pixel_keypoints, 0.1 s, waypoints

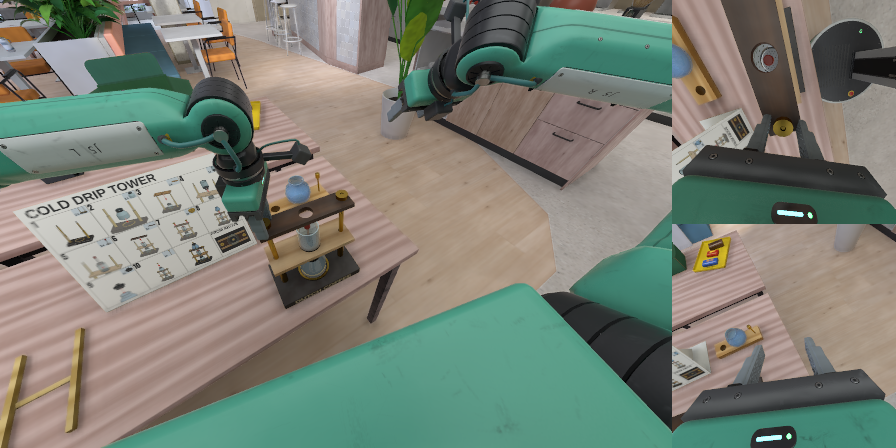R 152 -237 478, -19 -7 98, 96 -21 17, 60. L -141 0 438, 0 64 77, 7 76 -64, 38. Base. Camera 1362, 0 -64 -77

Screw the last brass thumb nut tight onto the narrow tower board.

R602290511 L406420487423514489427480490 B500500500
